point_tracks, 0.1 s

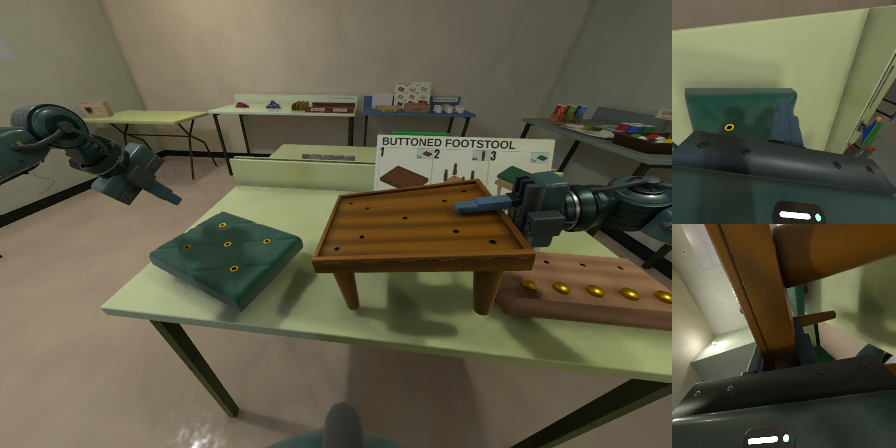R 212 -12 375, -95 8 30, 23 82 52, 29. L -378 -59 521, 25 42 87, 38 -87 31, 0. Base. Camera 1203, 0 -82 -57
0: (550.5, 209.0, 0.339)
1: (462.7, 203.4, 0.362)
2: (460.9, 227.9, 0.388)
10: (115.3, 164.4, 0.416)
11: (175.0, 194.2, 0.524)
12: (169.7, 201.4, 0.517)
base: (0.000, 0.000, 0.000)

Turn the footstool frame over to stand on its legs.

0: (540.8, 231.6, 0.362)
1: (460.6, 222.6, 0.383)
2: (458.0, 232.5, 0.394)
10: (114.9, 164.4, 0.415)
11: (174.7, 194.2, 0.523)
12: (169.5, 201.4, 0.517)
